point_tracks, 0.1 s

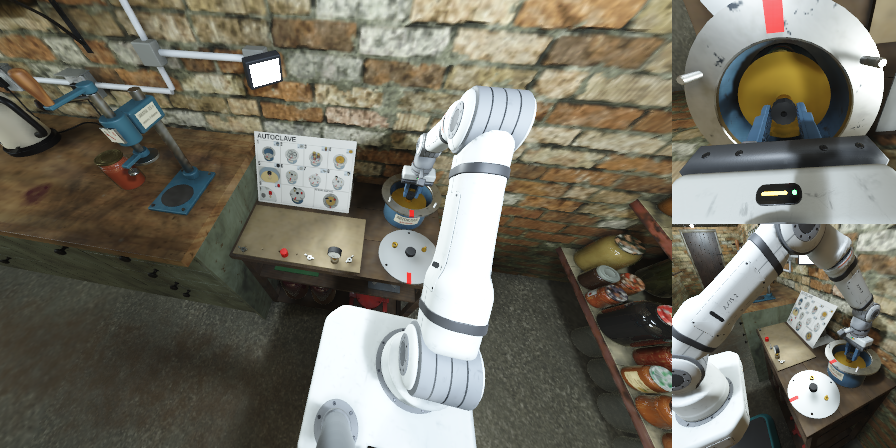R 299 -119 894, 0 58 82, -98 -14 10, 34. Camera 789, 0 -58 -82
0: (419.0, 169.9, 0.796)
1: (416.8, 193.9, 0.892)
2: (403.1, 192.2, 0.897)

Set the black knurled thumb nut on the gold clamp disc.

0: (418.6, 170.3, 0.798)
1: (418.1, 194.5, 0.893)
2: (401.0, 192.3, 0.899)
